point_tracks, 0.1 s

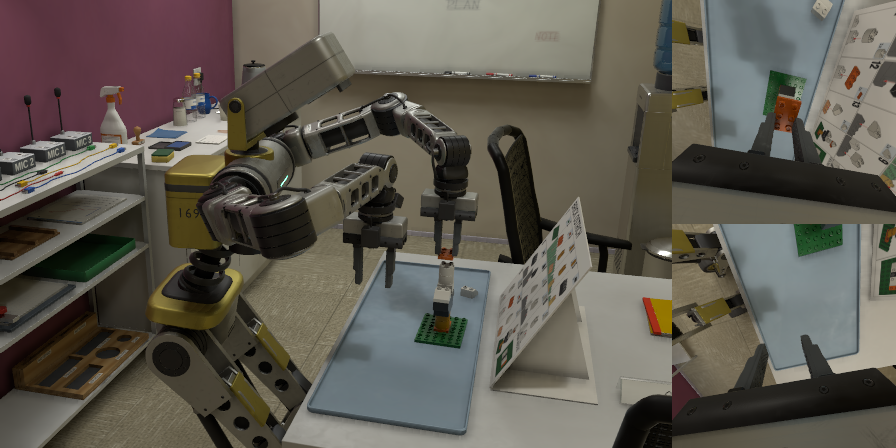R 71 102 1388, -1 95 32, 96 10 -26, 46. L 231 52 1544, -1 94 33, 96 10 -26, 25. Base. Camera 742, 1 -94 -33
0: (374.6, 216.9, 1.349)
1: (355.7, 275.6, 1.397)
2: (390.2, 279.7, 1.379)
10: (449.1, 192.6, 1.504)
11: (456.5, 248.9, 1.539)
12: (435.2, 246.6, 1.550)
base: (0.000, 0.000, 0.000)

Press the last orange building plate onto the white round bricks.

0: (374.7, 216.6, 1.349)
1: (355.9, 275.3, 1.397)
2: (390.4, 279.5, 1.380)
10: (449.7, 196.4, 1.504)
11: (451.4, 251.9, 1.541)
12: (441.6, 250.9, 1.546)
